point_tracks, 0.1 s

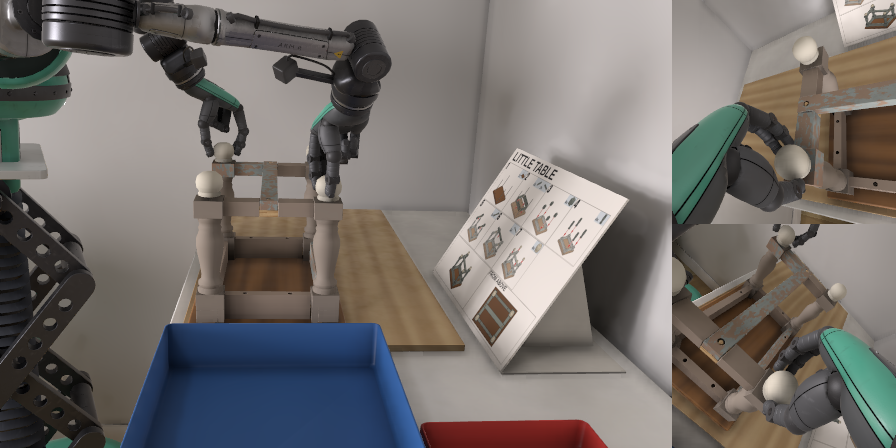R -14 -60 973, -4 96 27, -30 -27 92, 35, tips 17 22 125, 24 71 126, 6 74 126, -10 41 57, -22 40 53. L -214 -143 1239, -3 96 27, -80 13 -58, 36, tips 16 -20 125, 24 -72 126, 6 -70 125, -10 -41 57, -22 -41 52. Base. Camera 459, 4 -96 -27
0: (328.4, 101.5, 0.941)
1: (331.1, 187.0, 0.948)
2: (320.6, 179.2, 0.998)
3: (0.017, 0.022, 0.125)
4: (0.024, 0.071, 0.126)
5: (0.006, 0.074, 0.126)
6: (-0.010, 0.041, 0.057)
7: (-0.022, 0.040, 0.053)
10: (221.3, 83.0, 1.206)
11: (208.5, 148.5, 1.222)
12: (235.3, 146.6, 1.255)
13: (0.016, -0.020, 0.125)
14: (0.024, -0.072, 0.126)
15: (0.006, -0.070, 0.125)
16: (-0.010, -0.041, 0.057)
17: (-0.022, -0.041, 0.052)
base: (0.000, 0.000, 0.000)

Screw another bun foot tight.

0: (329.5, 101.9, 0.940)
1: (341.4, 186.9, 0.952)
2: (312.8, 180.3, 0.991)
3: (0.017, 0.020, 0.125)
4: (0.024, 0.074, 0.126)
5: (0.006, 0.077, 0.126)
10: (221.9, 83.9, 1.205)
11: (213.0, 150.4, 1.212)
12: (231.3, 146.3, 1.264)
13: (0.017, -0.020, 0.125)
14: (0.024, -0.075, 0.126)
15: (0.006, -0.073, 0.125)
16: (-0.010, -0.042, 0.058)
17: (-0.021, -0.041, 0.052)
base: (0.000, 0.000, -0.001)
